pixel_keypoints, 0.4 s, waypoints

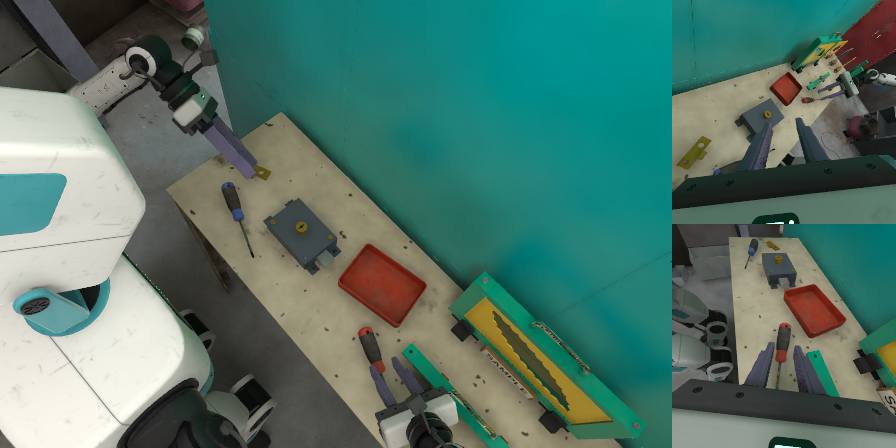R 97 284 949, -28 -31 91, 93 -30 18, 36. L -170 -113 949, 60 68 42, 11 45 -89, 44. Base. Camera 1049, 4 -42 -91

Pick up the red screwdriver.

R565770562529720555554706554 L369342500 B500500500
